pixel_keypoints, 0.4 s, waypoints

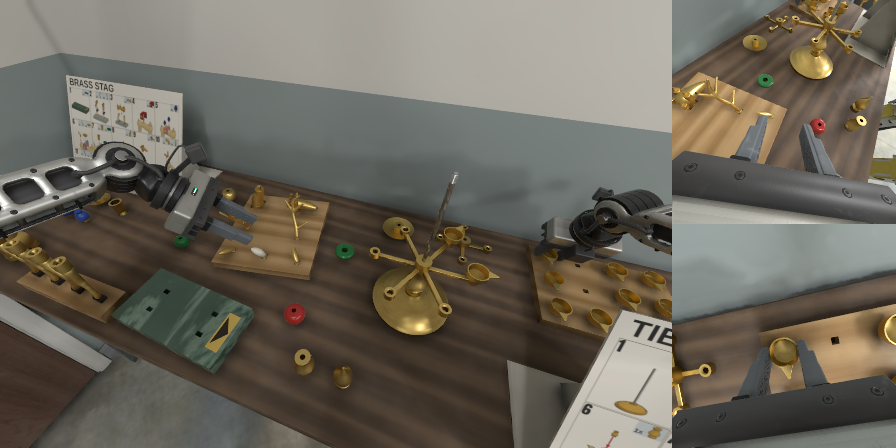R 485 65 624, 12 40 91, 94 23 -23, 33. L -166 7 515, 75 44 49, 5 71 -70, 42. Base. Head 8 45. Camera 528, 0 -71 -71

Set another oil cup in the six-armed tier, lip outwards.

R770484379710518399733523408 L345458500 B500500500
